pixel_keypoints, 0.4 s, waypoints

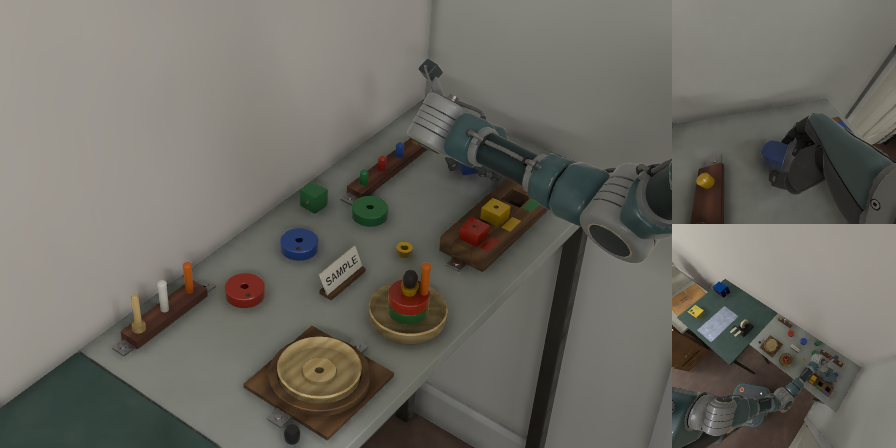R 217 -100 1797, -14 36 92, 97 -15 20, 26, tips 15 18 125, 15 75 125, 6 43 74, -10 40 66, -21 39 60. Base. Camera 1077, 2 -78 -63

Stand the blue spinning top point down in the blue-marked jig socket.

R652359500623410501645405499t501506500i500495500m500500500r500500500l500500500 B500499500
